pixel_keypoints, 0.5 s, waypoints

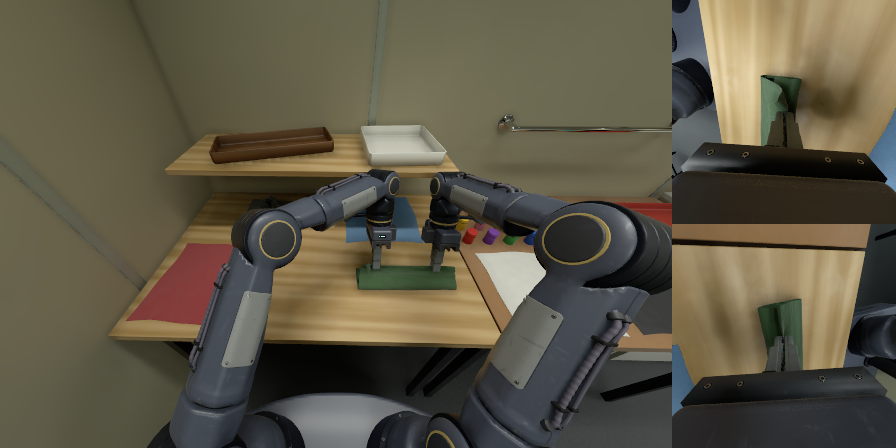R 274 117 620, 0 94 35, 0 35 -94, 2. L 111 111 627, 0 94 34, 0 -34 94, 2. Base. Head 0 42. Camera 549, 0 -74 -67

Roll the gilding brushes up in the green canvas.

R604501500595556508600567492 L541498500538553508539562492 B500500500 E500500
